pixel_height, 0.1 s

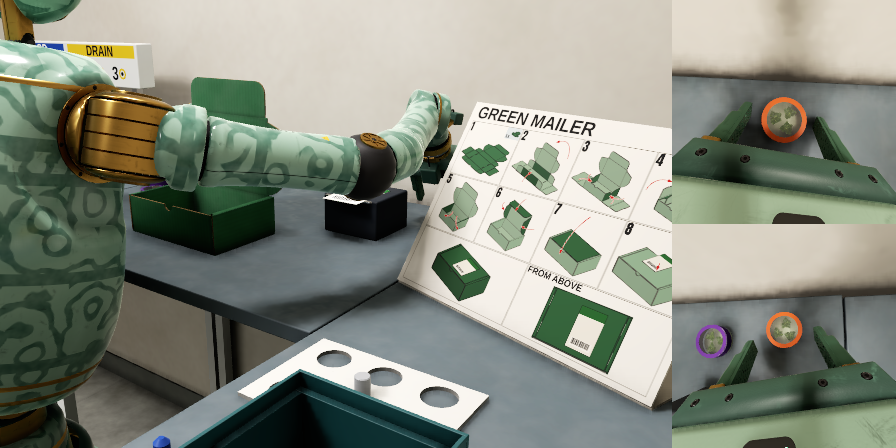R 208 340 1260, 23 85 48, 90 0 -43, 80. L -175 375 1572, 46 79 41, 67 0 -74, 86. Base. Camera 392, 0 30 95, 100 1 0

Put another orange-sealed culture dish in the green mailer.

R441195052 L265176018501500500467
